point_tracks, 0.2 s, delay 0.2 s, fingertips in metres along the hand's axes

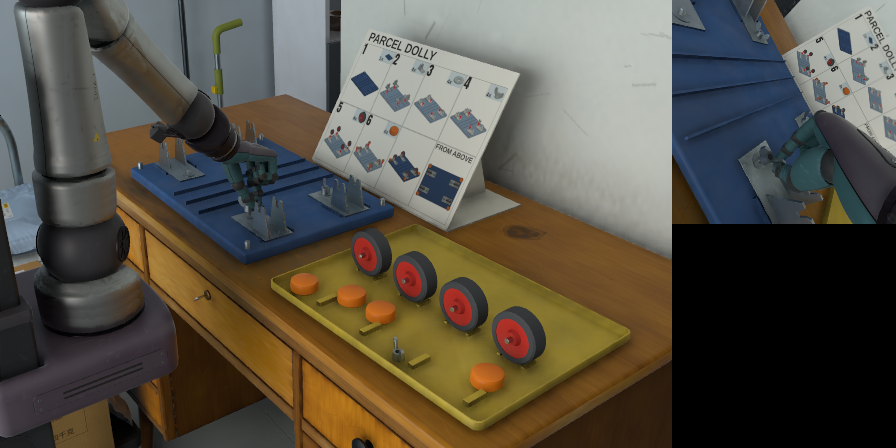R -141 -39 1440, 22 88 41, 46 -47 76, 0, tips 15 41 124, 16 55 125, 7 45 63, -10 43 56, -22 42 51. Base. Camera 661, 0 -90 -44
0: (236.0, 137.0, 1.391)
1: (251.3, 203.1, 1.433)
2: (257.3, 198.0, 1.448)
3 thumb: (0.015, 0.041, 0.124)
4 index: (0.016, 0.055, 0.125)
5 middle: (0.007, 0.045, 0.063)
6 ring: (-0.010, 0.043, 0.056)
7 little: (-0.022, 0.042, 0.051)
base: (0.000, 0.000, 0.000)

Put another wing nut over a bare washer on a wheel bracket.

0: (236.6, 141.8, 1.395)
1: (251.6, 207.6, 1.437)
2: (257.8, 202.4, 1.452)
3 thumb: (0.016, 0.049, 0.122)
4 index: (0.018, 0.045, 0.122)
7 little: (-0.021, 0.041, 0.051)
